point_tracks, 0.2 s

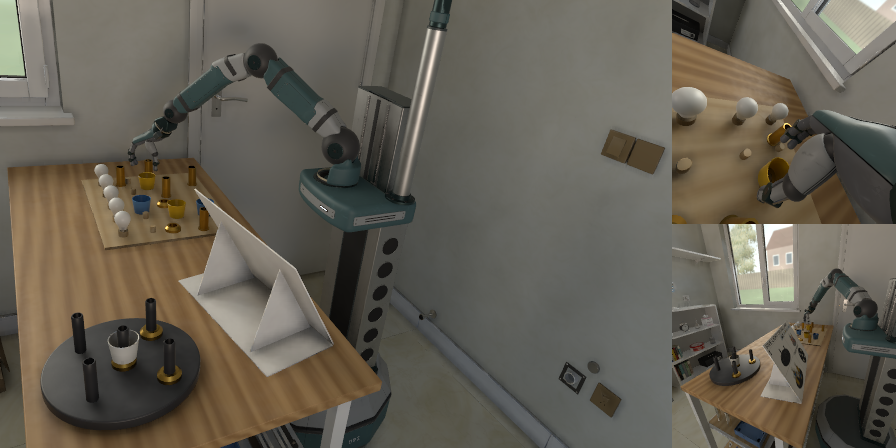R -660 -205 1734, -14 89 44, -94 -25 22, 71, tips 15 4 124, 21 90 125, 4 90 126. Base. Camera 796, 14 -88 -44
0: (142.4, 129.8, 1.681)
1: (154.8, 166.6, 1.724)
2: (132.2, 160.6, 1.744)
3: (0.015, 0.004, 0.124)
4: (0.021, 0.090, 0.125)
5: (0.004, 0.090, 0.126)
base: (0.000, 0.000, 0.000)

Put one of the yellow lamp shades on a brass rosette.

0: (144.0, 128.2, 1.714)
1: (155.7, 164.4, 1.756)
2: (134.1, 158.2, 1.778)
